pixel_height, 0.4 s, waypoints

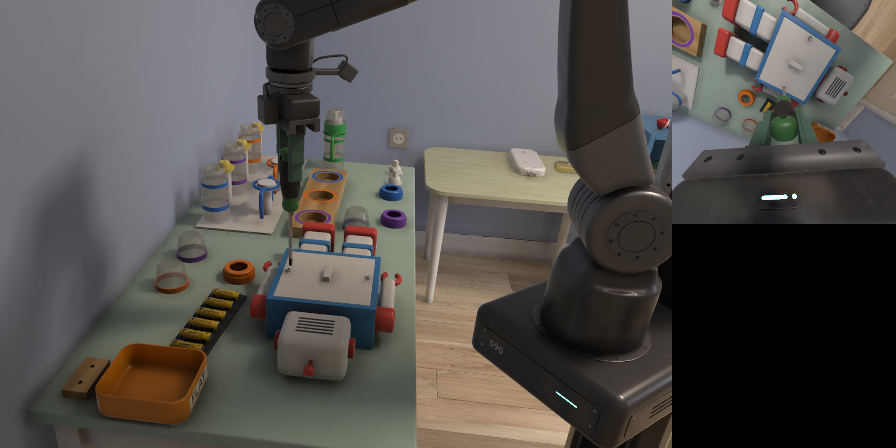R -56 324 831, 0 100 0, 44 0 -90, 31. Base. Camera 585, 2 45 89, 100 -4 0

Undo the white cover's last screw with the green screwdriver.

R289168261499609499490 B500500500
